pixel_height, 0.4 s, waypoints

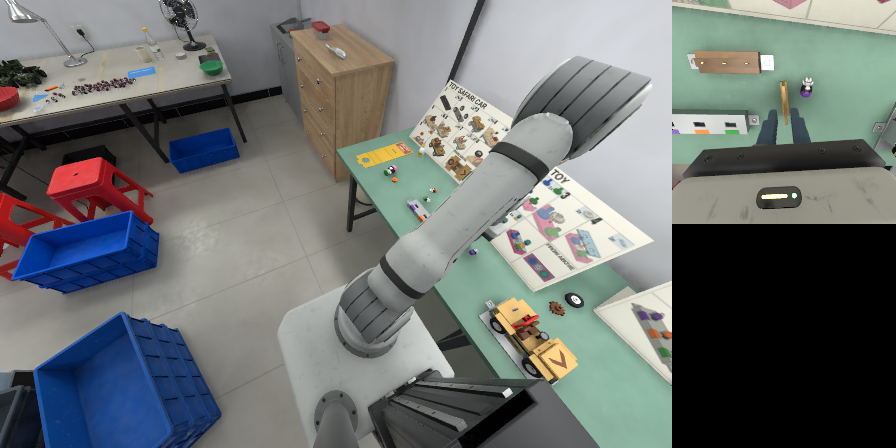R 471 685 405, 1 100 0, 51 0 -86, 19. Base. Camera 757, 0 83 56, 100 0 0

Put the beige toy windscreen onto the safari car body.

R465241041500500500500 B500500500
